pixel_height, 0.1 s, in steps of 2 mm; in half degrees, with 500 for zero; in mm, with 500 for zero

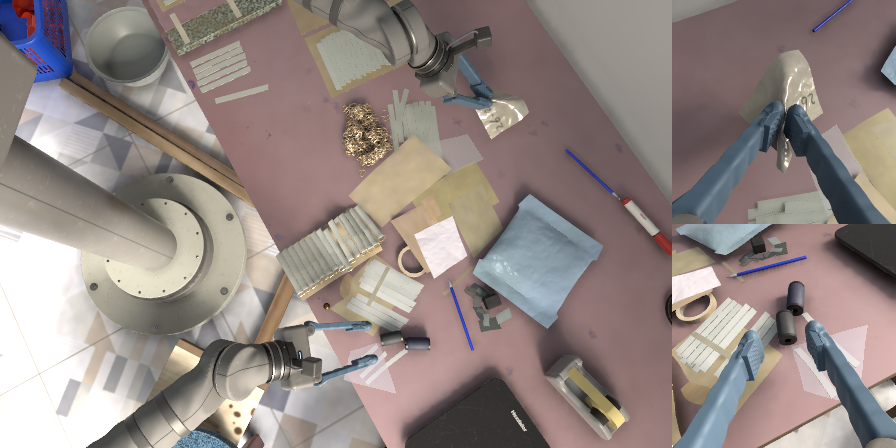R 48 956 -22, 85 50 15, 17 1 -99, 42. L 275 919 428, 71 70 -12, -16 0 -99, 2. Camera 1750, 0 98 20, 100 0 0

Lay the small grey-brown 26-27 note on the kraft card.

R363342397 L462114416500500502503
